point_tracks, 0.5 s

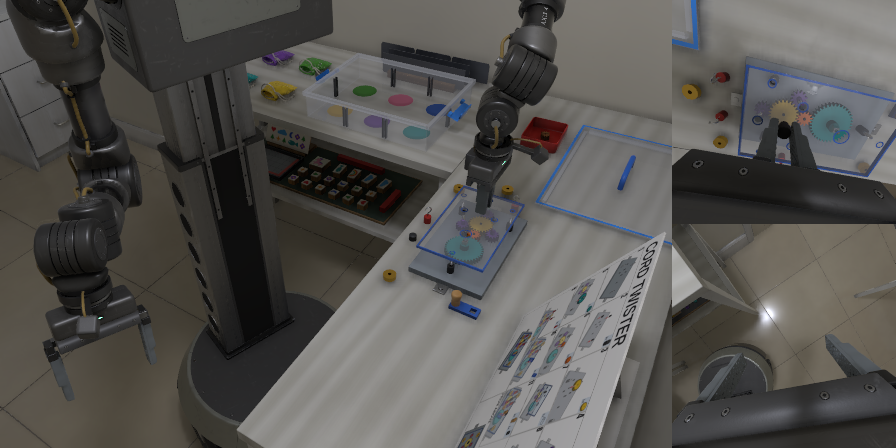R -333 219 841, 8 90 42, -81 30 -51, 110. L 295 -39 1135, 4 77 64, -55 55 -63, 17. Base. Camera 789, -4 -77 -64
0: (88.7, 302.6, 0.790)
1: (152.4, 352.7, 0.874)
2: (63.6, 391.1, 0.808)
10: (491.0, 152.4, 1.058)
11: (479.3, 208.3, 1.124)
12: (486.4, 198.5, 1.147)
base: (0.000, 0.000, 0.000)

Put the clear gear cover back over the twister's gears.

0: (88.5, 302.4, 0.790)
1: (152.3, 352.5, 0.874)
2: (63.6, 390.9, 0.808)
10: (490.6, 156.3, 1.064)
11: (480.7, 209.4, 1.135)
12: (484.5, 204.1, 1.147)
